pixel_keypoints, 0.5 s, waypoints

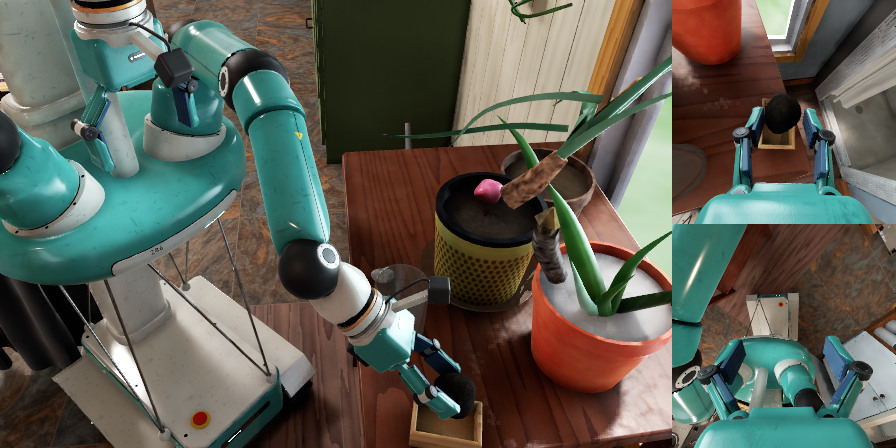R -204 -88 605, 1 74 67, -66 51 -55, 96. L 136 202 684, 71 65 26, -19 54 -82, 50. Camera 711, -2 -74 -67

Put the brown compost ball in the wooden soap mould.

R284222501356347500267415500 L541662518604779524607723509
